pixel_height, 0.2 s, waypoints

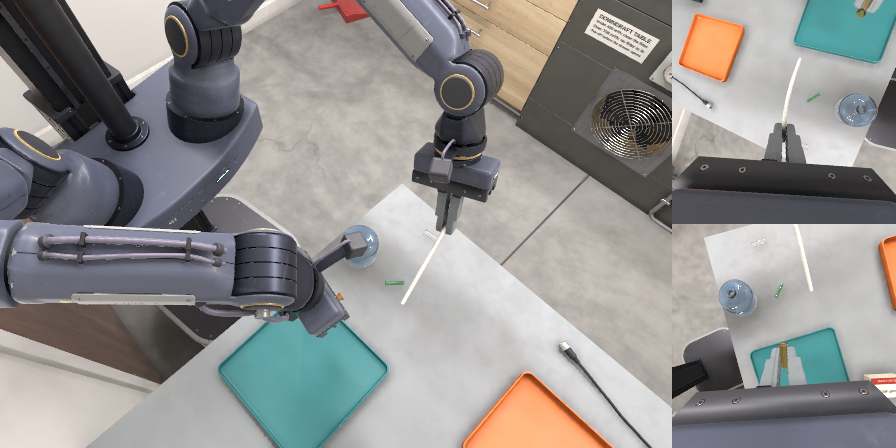R -21 614 196, 28 95 15, 54 -2 -84, 9. L 161 593 312, 1 91 -41, -84 23 49, 5. Camera 747, -2 88 47, 100 2 0

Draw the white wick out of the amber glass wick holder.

R314328115500511503497 L445250138499482503499
